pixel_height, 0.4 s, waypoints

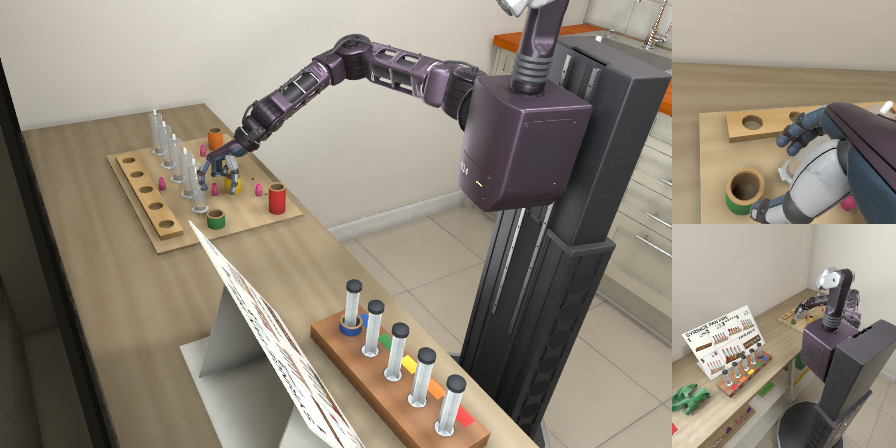R -232 671 1112, -6 90 -43, -99 0 15, 52, tips 13 7 105, 20 72 105, 5 72 105, -8 33 55, -18 33 50. Base. Camera 765, 3 56 83, 100 -6 0

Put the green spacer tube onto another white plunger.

R217191086500500500493t500506500i500497500m500497500r500500499l500500500 B500500500
